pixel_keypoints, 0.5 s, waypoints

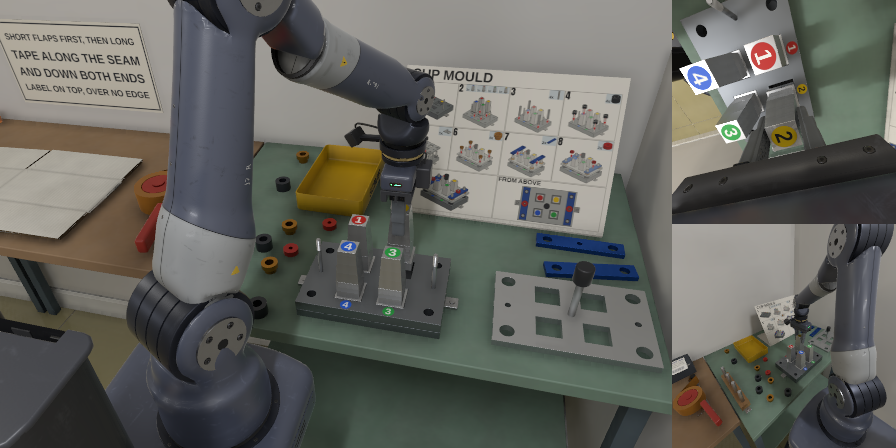R 108 -6 889, 5 79 61, 27 -60 76, 34. Base. Camera 681, -5 -79 -61

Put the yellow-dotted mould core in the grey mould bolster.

R565402501563500516565489487 B500500500
